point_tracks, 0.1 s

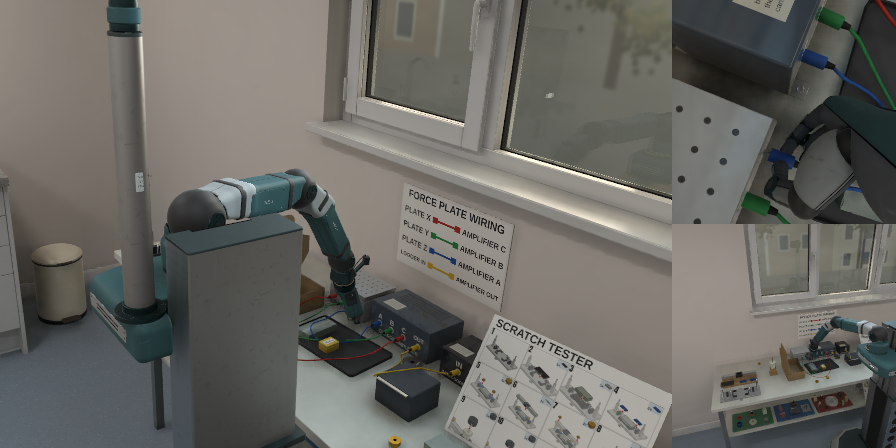R 42 269 2057, -12 34 93, 33 90 -29, 2, tips 18 34 106, 18 58 107, 6 45 63. Base. Camera 1012, 6 -93 -36
0: (354.4, 301.1, 1.945)
1: (347.6, 306.7, 2.060)
2: (349.9, 313.4, 2.054)
3: (0.018, 0.034, 0.106)
4: (0.018, 0.058, 0.107)
5: (0.006, 0.045, 0.063)
base: (0.000, 0.000, 0.000)

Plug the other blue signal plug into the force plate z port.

0: (354.9, 300.7, 1.947)
1: (348.1, 306.6, 2.061)
2: (350.2, 312.7, 2.056)
3: (0.020, 0.045, 0.101)
4: (0.020, 0.048, 0.102)
5: (0.006, 0.045, 0.062)
